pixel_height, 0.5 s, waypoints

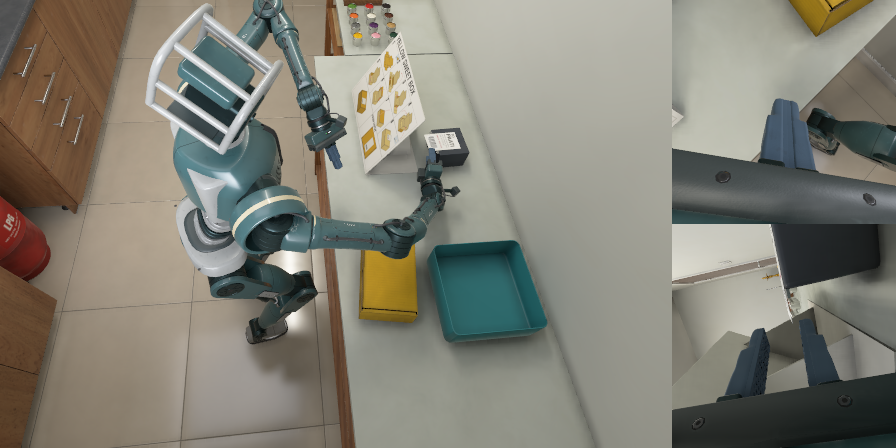R 386 1056 879, 11 8 99, 2 100 -8, 28. L 60 954 746, 41 78 -46, -76 2 -64, 0. Base. Camera 1142, 5 87 49, 100 -6 0

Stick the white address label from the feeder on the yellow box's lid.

R429148081500500500500 L336163189 B500500500
